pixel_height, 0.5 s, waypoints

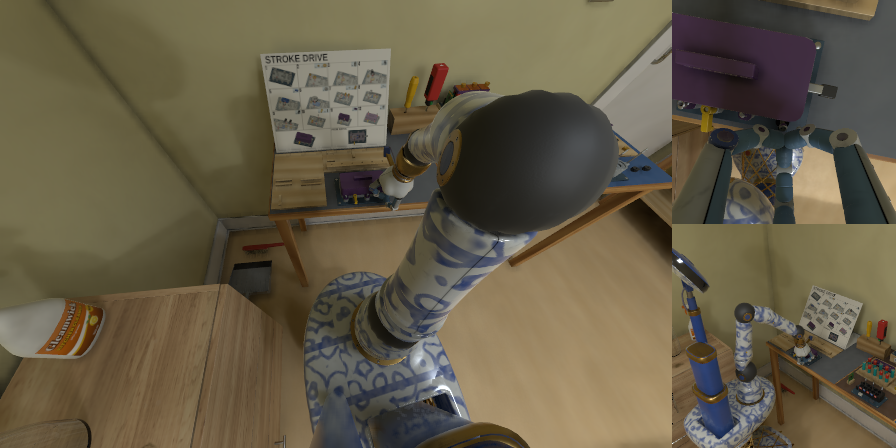R 150 545 445, -11 96 25, 96 17 -22, 0, tips 0 -8 133, 7 4 133, -6 4 133. Base. Head -14 57. Camera 563, 0 84 54, 100 0 0

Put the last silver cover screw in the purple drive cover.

R382194018499500499500t500503498i497498497m504497498 B500500500 E499500
